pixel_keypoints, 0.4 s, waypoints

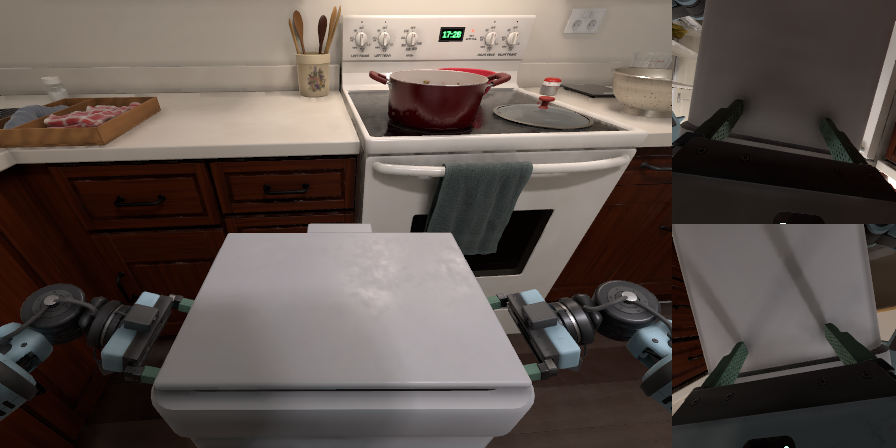R 232 193 479, -93 30 22, 0 58 -81, 108. L -217 196 478, 93 30 22, 0 -58 81, 108. Base. Head 0 35. Camera 1177, 0 -81 -58

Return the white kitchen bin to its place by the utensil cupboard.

R707649498616626497646734496 L297653499388630498360736497 B500513500 E500501
